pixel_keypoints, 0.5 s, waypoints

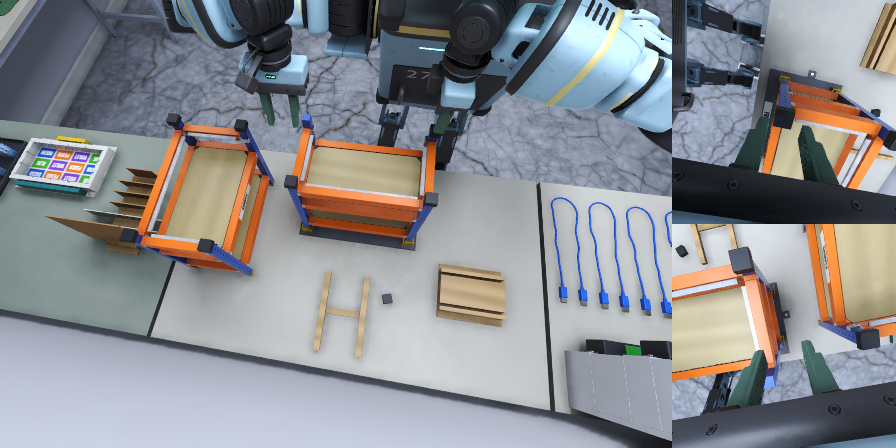R -106 -213 619, 0 52 85, -99 -11 7, 39. L 208 -210 609, 4 34 94, -16 93 -33, 34. Base. Camera 834, -5 -34 -94

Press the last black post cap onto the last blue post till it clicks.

R435256501460344501432340501 L622268501601358501603325501 B513454500
